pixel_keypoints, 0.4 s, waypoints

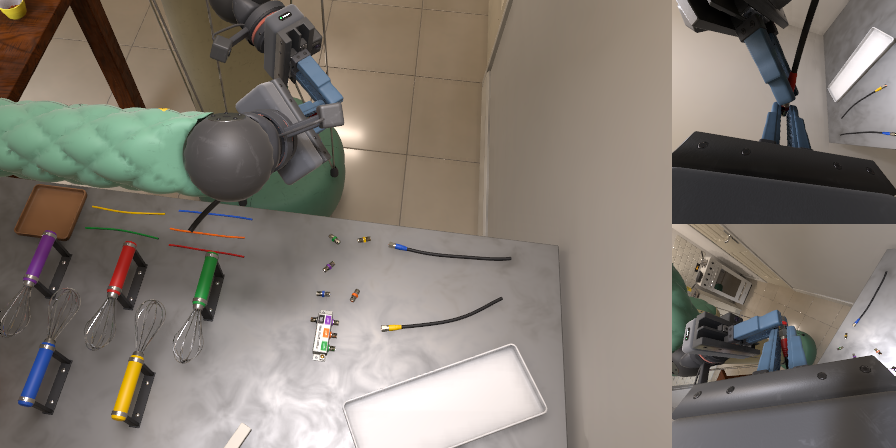R -22 -141 763, 41 -36 84, 55 83 9, 11. L -6 -162 777, 61 77 -19, -13 33 93, 10. Camera 1814, 0 -49 -87

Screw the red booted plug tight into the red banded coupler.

R449402514478323496486350507 L441219500493320494495308506
